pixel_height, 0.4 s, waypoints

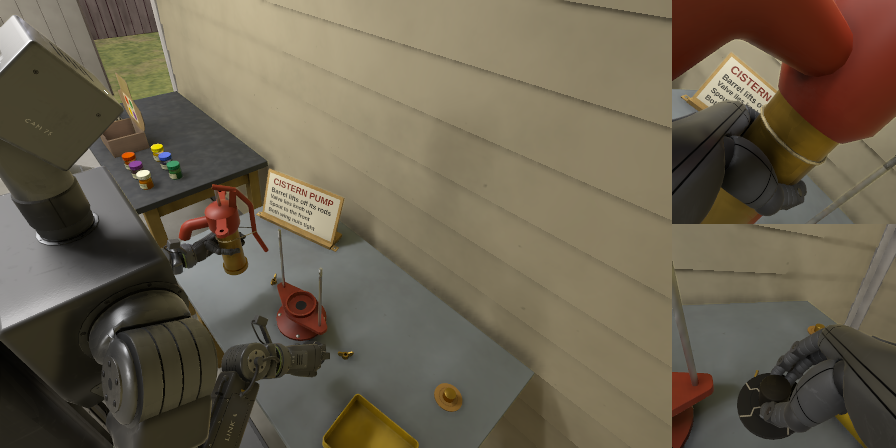R -24 767 428, 12 84 53, 99 -11 -6, 22, tips 13 20 105, 20 55 106, 5 55 105, -8 36 47, -18 35 42. L -234 678 684, 99 12 -4, -4 0 -100, 31, tips 12 -18 102, 16 -67 106, 4 -58 105, -10 -64 102, -25 -79 90. Base. Camera 893, 3 66 75, 100 -4 0

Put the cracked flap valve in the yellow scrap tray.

R358415103499524499485t503517496i499491497m500494498r500500500l500500500 L237243217500500502485t505460482i501513499m500514494r500506499l502504501 B500500500
